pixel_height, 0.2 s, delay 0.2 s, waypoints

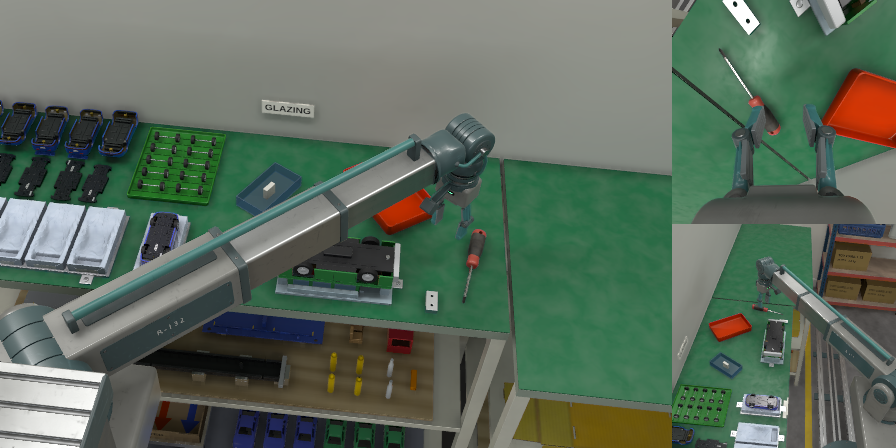R 292 1226 1113, 0 100 0, -76 0 65, 46. Base. Camera 1337, 4 74 67, 100 -5 0

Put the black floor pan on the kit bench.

R390228126500569500500 B500500500
